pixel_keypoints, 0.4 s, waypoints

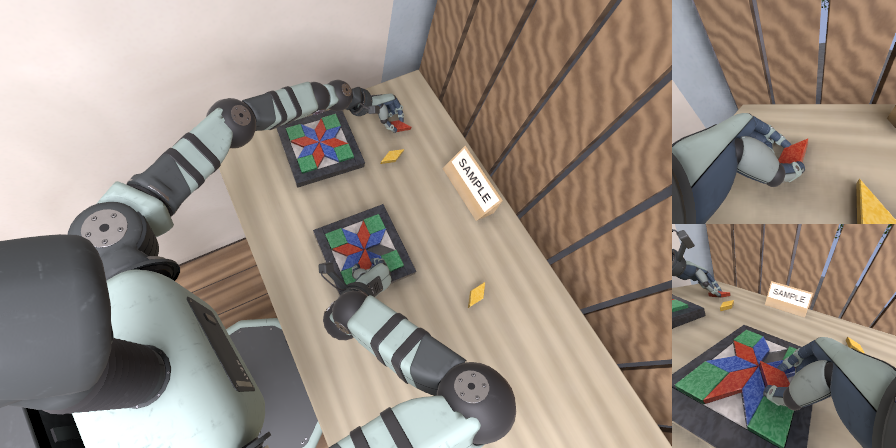R 65 88 894, -20 -22 96, 94 -32 13, 14, tips 12 21 104, 12 58 105, 5 38 52, -9 36 47. L 162 -264 1067, 55 62 56, -55 77 -31, 14, tips 13 -21 104, 12 -56 105, 5 -38 53, -8 -35 47. Base. Camera 906, 0 -37 -93

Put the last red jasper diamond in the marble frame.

R545586502520563501536554502t499497500i500503500m500500500r500500500 L538294500558353502562345498t501489498i501510497m500500500r499499500 B500500500
